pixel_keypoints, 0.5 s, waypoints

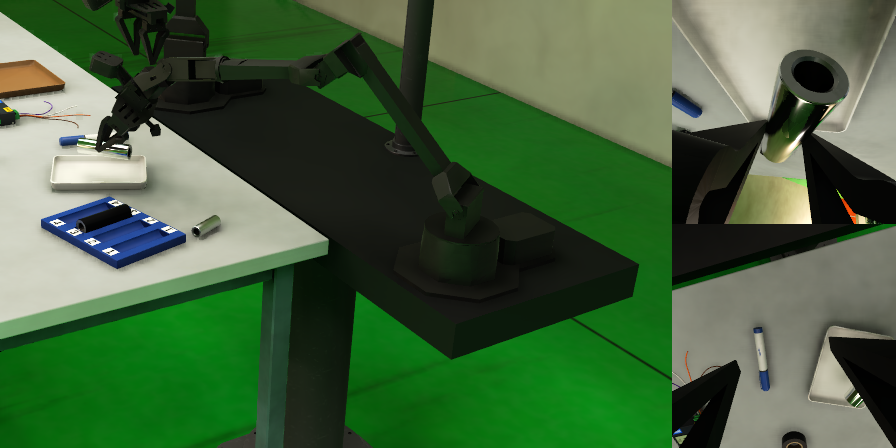R -368 -323 2127, -5 90 43, 58 37 -72, 66. L -422 -147 2023, -69 59 42, -19 42 -89, 27. Camera 837, 7 -90 -43

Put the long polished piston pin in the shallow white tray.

R305154500297237500317255500 L307316502263384504270374500
